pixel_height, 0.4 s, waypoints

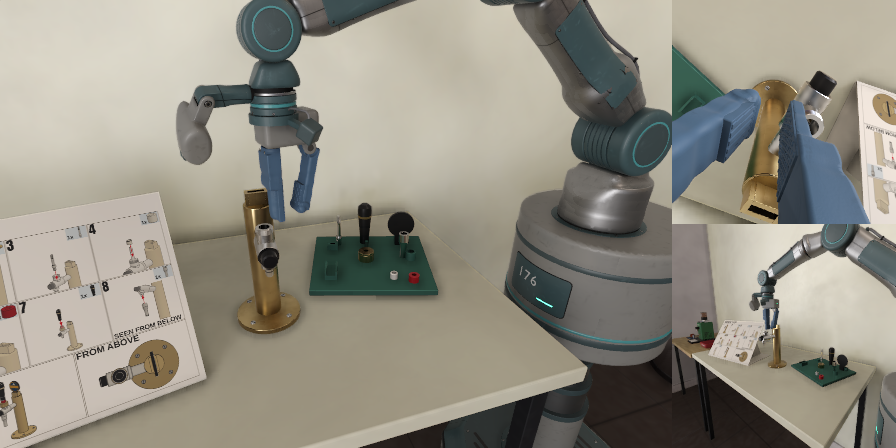R -88 245 561, -1 100 -1, -86 -1 -50, 20. Base. Camera 497, -1 43 90, 100 2 0

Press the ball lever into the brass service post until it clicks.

R310203207501450501500 B500500500
